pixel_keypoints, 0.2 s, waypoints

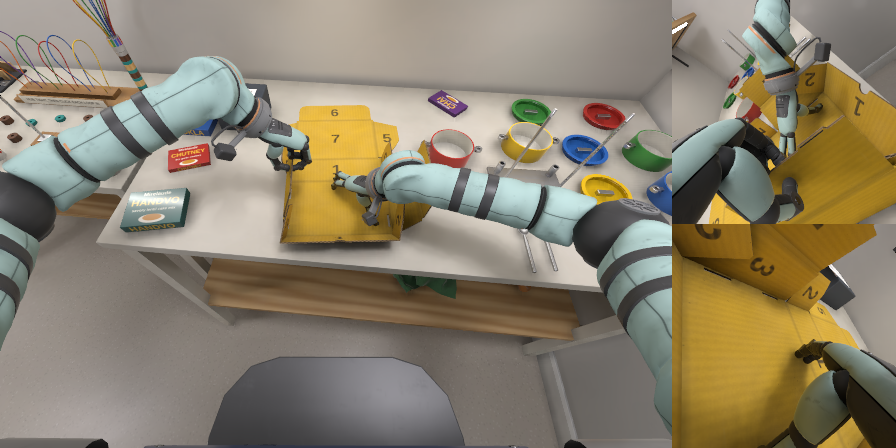R 42 -41 677, -1 52 85, -65 -65 39, 81, tips 13 -29 91, 17 107 92, 3 110 90. L -81 -105 568, -2 53 85, -98 16 -13, 0, tips 13 -26 91, 17 -38 90, 5 -39 53. Base. Head 0 52. Camera 551, 0 -53 -85

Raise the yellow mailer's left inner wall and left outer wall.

R521425519532497513504457515t500513509i500492505m501495503 L411345499430420504442415498t503487493i503512489m500500500 B500500500
